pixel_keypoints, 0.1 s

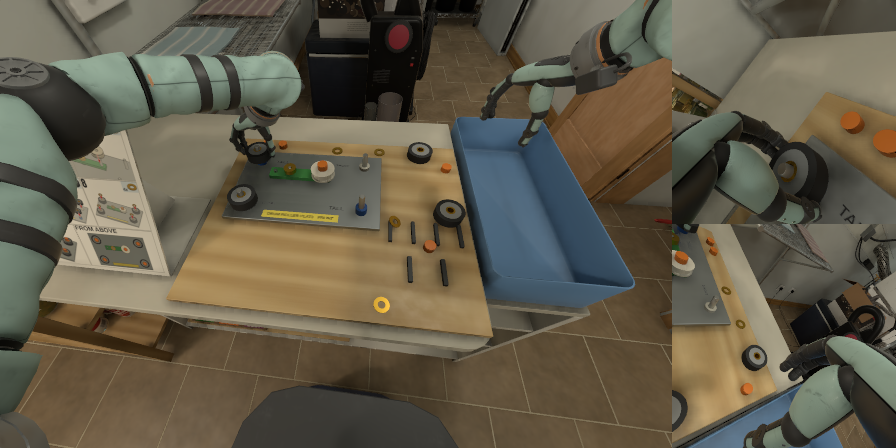R 274 -159 410, 3 58 82, -39 -75 54, 66, tips 13 1 105, 18 79 106, 3 79 105. L -182 -172 594, 3 56 83, 96 22 -19, 55, tips 13 -5 105, 18 -74 106, 3 -72 106. Base. Head 7 42. Camera 445, -3 -57 -82

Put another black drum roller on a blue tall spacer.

R675249646657381619623339611t500497500i500502500m500502500 L400299443435386445404373460t500506500i500494500m500493500 B500500500
